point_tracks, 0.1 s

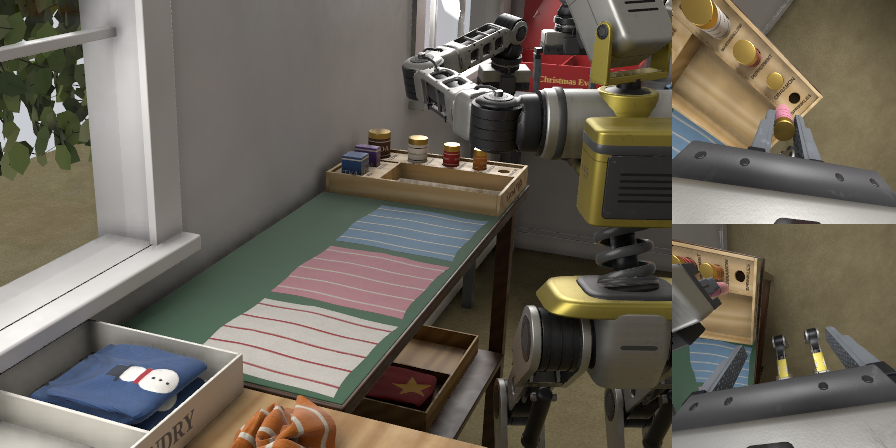R 501 -301 2034, -1 94 34, 100 1 -2, 110. L 378 -249 2156, -3 87 50, 99 -2 11, 25. Base. Camera 678, 1 -94 -34
0: (568.4, 30.4, 1.993)
1: (533.6, 85.3, 2.035)
2: (593.0, 86.0, 2.033)
10: (503.9, 66.7, 2.096)
11: (507.0, 115.6, 2.158)
12: (488.1, 115.9, 2.153)
base: (0.000, 0.000, 0.000)

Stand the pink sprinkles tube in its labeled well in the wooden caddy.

0: (568.3, 30.5, 1.993)
1: (533.5, 85.4, 2.035)
2: (592.9, 86.1, 2.033)
10: (510.3, 74.0, 2.115)
11: (512.6, 122.4, 2.177)
12: (495.7, 122.5, 2.173)
